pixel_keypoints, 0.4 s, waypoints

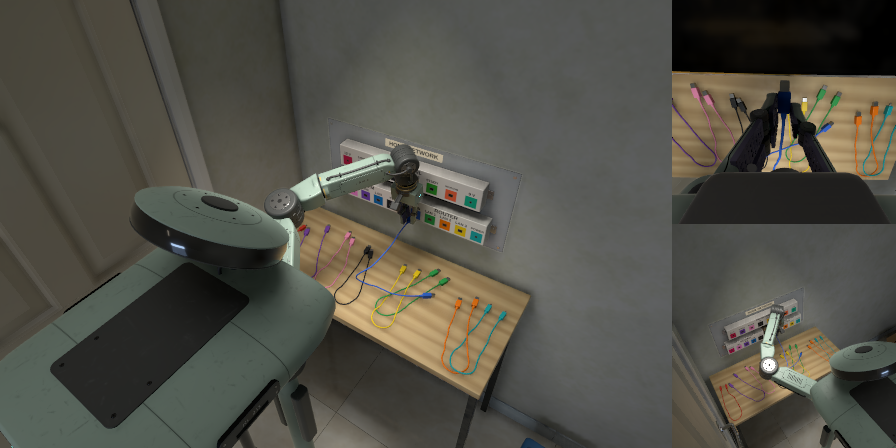R 234 -21 1422, 17 64 75, 81 34 -48, 15. Base. Camera 1123, -6 -76 -65

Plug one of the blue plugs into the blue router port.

R570448503570485501575488506 B500500500
